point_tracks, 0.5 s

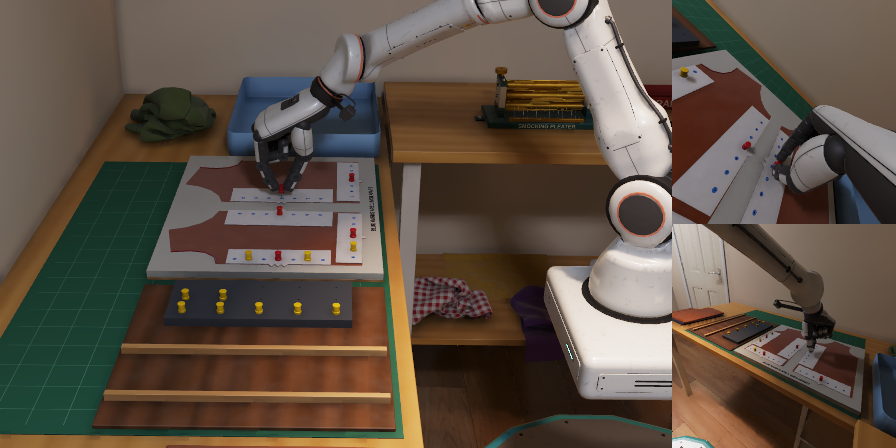R -107 -82 1760, -5 83 56, -100 -4 -2, 0, tips 22 52 176, 23 79 178, 9 65 89, -14 61 79, -31 59 72. Base. Camera 785, 1 -89 -46
0: (280.7, 126.5, 1.693)
1: (285.0, 181.3, 1.760)
2: (274.7, 180.8, 1.760)
3: (0.022, 0.052, 0.176)
4: (0.023, 0.079, 0.178)
5: (0.009, 0.065, 0.089)
6: (-0.014, 0.061, 0.079)
7: (-0.031, 0.059, 0.072)
base: (0.000, 0.000, 0.000)

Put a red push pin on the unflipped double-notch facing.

0: (281.0, 127.8, 1.693)
1: (285.2, 182.5, 1.761)
2: (274.9, 182.1, 1.761)
3: (0.024, 0.071, 0.170)
4: (0.026, 0.060, 0.171)
5: (0.009, 0.064, 0.089)
6: (-0.014, 0.060, 0.080)
7: (-0.030, 0.059, 0.072)
